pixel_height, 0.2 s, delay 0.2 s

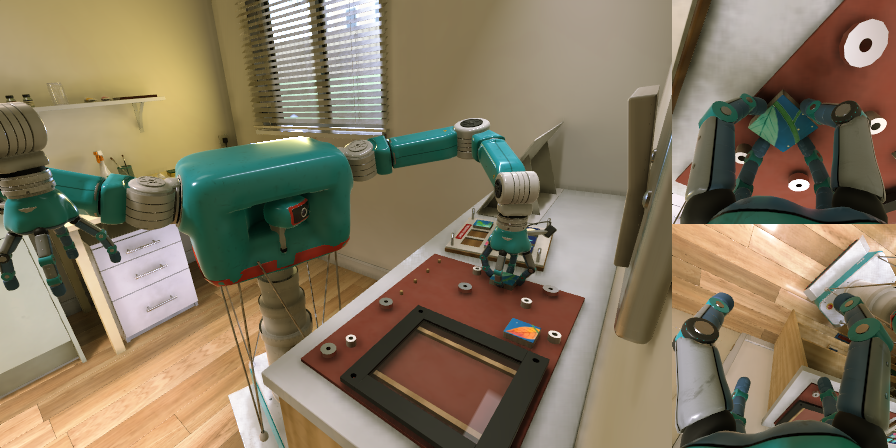R -446 239 469, 0 100 0, 87 0 49, 120, tips 0 -67 123, 66 0 123, 0 66 123, -66 0 123. L 359 446 683, 1 100 0, 73 -1 -69, 48, tips 0 30 123, 31 0 123, 0 -31 123, -30 0 123. Base. Camera 472, -3 38 92, 100 8 0

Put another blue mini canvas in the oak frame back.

R065268233500500500501t500500500i500500500m500500500r500500500 L505271038500501500482t500487495i483500494m500517494r517500493 B500500500
